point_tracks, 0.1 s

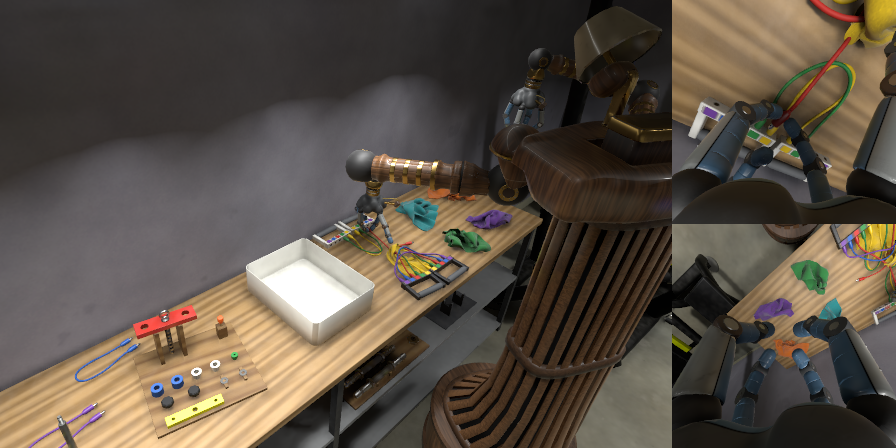R 749 -379 1848, -6 84 54, -78 -37 50, 44, tips 0 -32 178, 31 0 179, 0 31 178, -32 0 179. L 148 20 2032, -5 84 54, 57 47 -68, 163, tips 0 148 155, 17 0 178, 0 -34 132, -12 1 177. Base. Camera 1170, 5 -84 -54
0: (526.7, 101.3, 1.783)
1: (526.0, 132.4, 1.833)
2: (510.7, 128.1, 1.864)
3: (0.000, -0.032, 0.178)
4: (0.031, 0.000, 0.179)
5: (0.000, 0.031, 0.178)
6: (-0.032, 0.000, 0.179)
10: (370.4, 204.4, 1.967)
11: (380.8, 237.5, 1.970)
12: (355.7, 218.0, 2.094)
13: (0.000, 0.148, 0.155)
14: (0.017, 0.000, 0.178)
15: (0.000, -0.034, 0.132)
16: (-0.012, 0.001, 0.177)
base: (0.000, 0.000, 0.000)

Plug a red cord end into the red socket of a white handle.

10: (368.0, 204.0, 1.967)
11: (378.9, 236.9, 1.972)
12: (352.7, 217.8, 2.092)
14: (0.009, 0.000, 0.175)
15: (0.000, -0.034, 0.133)
16: (-0.004, 0.000, 0.172)
